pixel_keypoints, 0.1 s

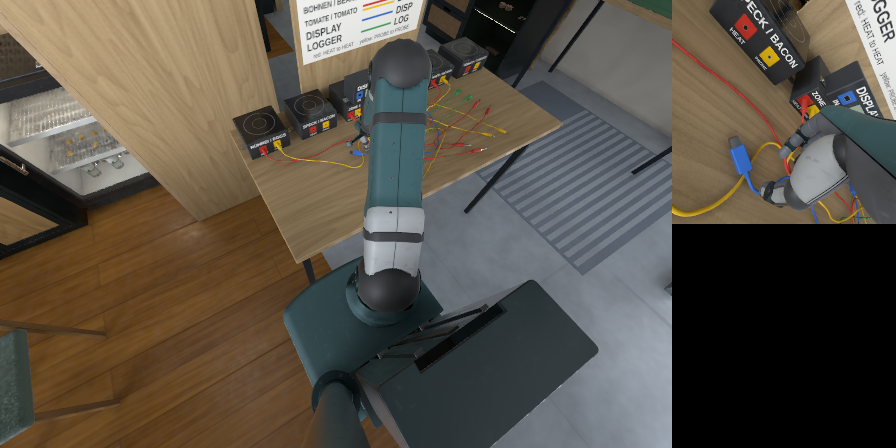R 111 -315 993, 23 40 89, -27 -85 45, 21, tips 15 22 124, 16 72 125, 7 43 74. Base. Head -30 62. Camera 1579, 0 -47 -88

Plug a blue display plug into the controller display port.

R520349504525387507523379501t500500500i500500500m500501500 B500500500 E501500
